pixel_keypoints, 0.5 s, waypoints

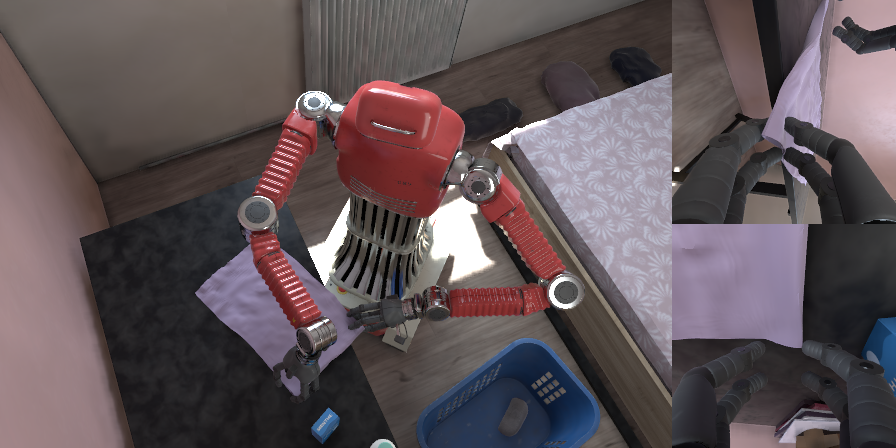R -114 418 1548, -29 68 67, 71 63 -32, 36, tips 19 -26 146, 18 26 147, -18 26 147, -18 -26 147. L 50 271 1677, -93 24 28, -36 -41 -84, 0, tips 18 5 148, 18 -9 148, -18 -8 148, -18 7 149. Camera 2355, 2 -47 -88

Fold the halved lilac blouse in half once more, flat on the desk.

R468706501448728501465755500t500500500i500500500m500500500r500500500 L557630500t500470481i500541472m500541471r500459470
